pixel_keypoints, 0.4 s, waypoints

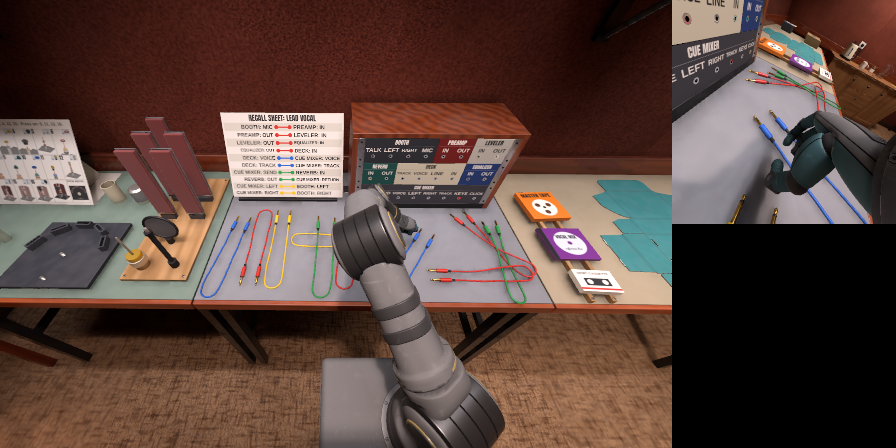R 203 21 836, 1 38 93, 98 20 -10, 13, tips 14 21 90, 14 57 92, 5 36 63. Base. Head 0 49. Camera 710, 0 -66 -75

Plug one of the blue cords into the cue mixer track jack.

R587522514583525517590530511t500500500i500500500m500500500 B500500500
